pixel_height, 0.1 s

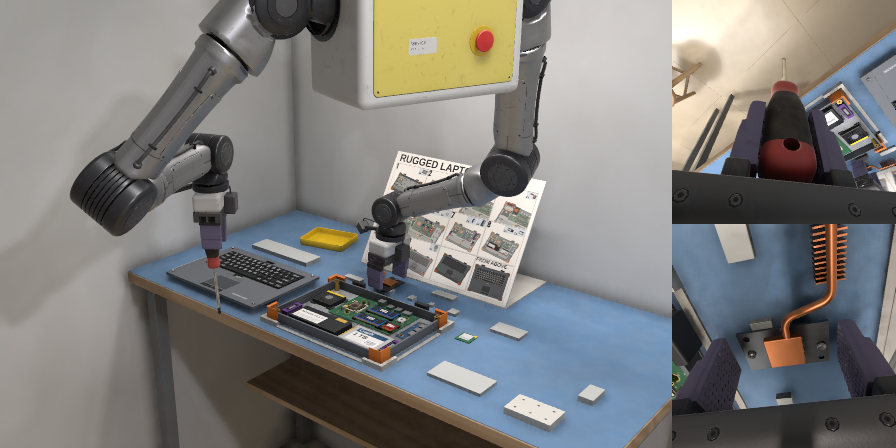R 113 800 1816, -5 100 4, 67 0 75, 82. L -244 584 1517, 0 100 0, 8 0 100, 31. Base. Camera 829, 0 34 94, 100 1 0

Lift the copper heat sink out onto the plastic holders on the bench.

R387270044 L213238246500500500491
